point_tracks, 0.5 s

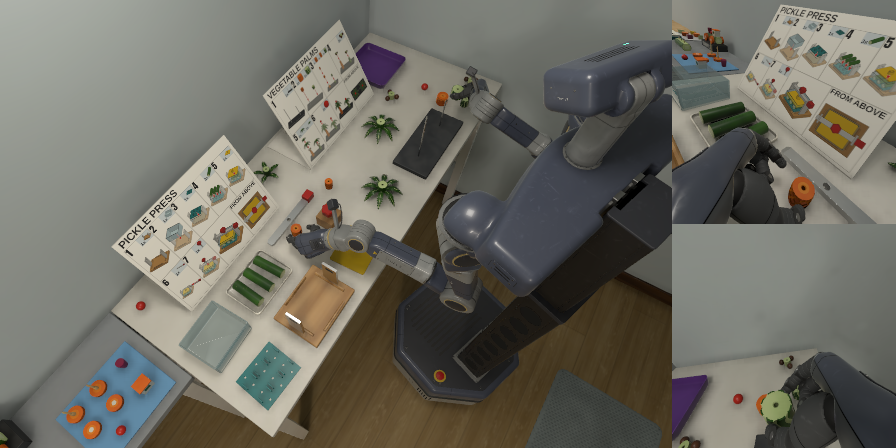R 406 -437 1384, -47 -16 87, 76 -58 30, 21, tips 15 21 125, 15 70 125, 7 44 65, -10 41 57, -22 40 52. L -109 25 1264, -33 -22 92, 87 -44 21, 31, tips 15 -15 124, 15 -79 125, 6 -43 75, -10 -40 66, -21 -39 59. Base. Camera 1170, -3 -49 -87
0: (486.5, 86.2, 1.279)
1: (454.0, 93.7, 1.378)
2: (462.2, 87.6, 1.390)
3: (0.015, 0.021, 0.125)
4: (0.015, 0.070, 0.125)
5: (0.007, 0.044, 0.065)
6: (-0.010, 0.041, 0.057)
7: (-0.022, 0.040, 0.052)
10: (310.1, 241.4, 1.154)
11: (306.5, 227.5, 1.269)
12: (291.4, 235.0, 1.258)
13: (0.015, -0.015, 0.124)
14: (0.015, -0.079, 0.125)
15: (0.006, -0.043, 0.075)
16: (-0.010, -0.040, 0.066)
17: (-0.021, -0.039, 0.059)
base: (0.000, 0.000, 0.000)

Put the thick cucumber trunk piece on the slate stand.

0: (478.7, 85.4, 1.259)
1: (446.9, 94.0, 1.358)
2: (451.7, 89.7, 1.366)
3: (0.016, 0.029, 0.123)
4: (0.016, 0.062, 0.124)
5: (0.007, 0.045, 0.063)
6: (-0.010, 0.043, 0.056)
7: (-0.022, 0.042, 0.051)
10: (310.1, 241.4, 1.154)
11: (306.4, 227.5, 1.269)
12: (291.4, 235.0, 1.258)
17: (-0.021, -0.039, 0.060)
